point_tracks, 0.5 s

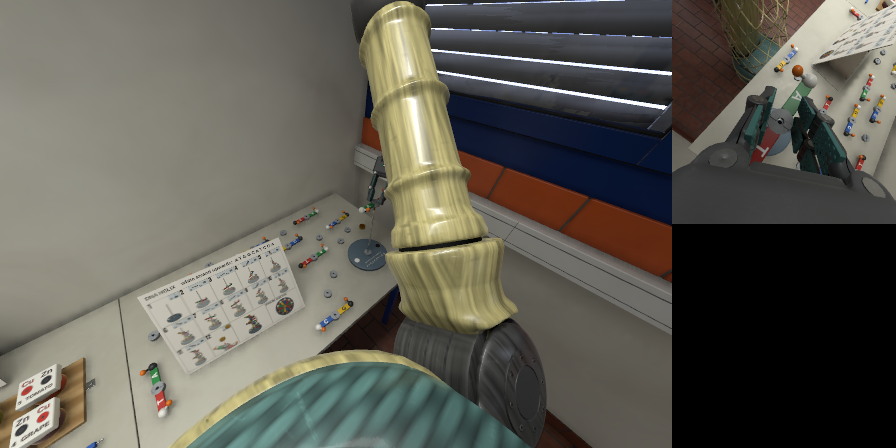R 151 -97 841, -30 95 11, -89 -32 34, 31. Base. Head -42 43. Camera 840, 0 -73 -68
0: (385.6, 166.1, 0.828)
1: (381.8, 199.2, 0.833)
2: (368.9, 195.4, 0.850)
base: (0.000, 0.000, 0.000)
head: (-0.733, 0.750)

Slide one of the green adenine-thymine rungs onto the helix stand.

0: (384.6, 168.3, 0.834)
1: (379.6, 200.8, 0.840)
2: (369.1, 197.7, 0.854)
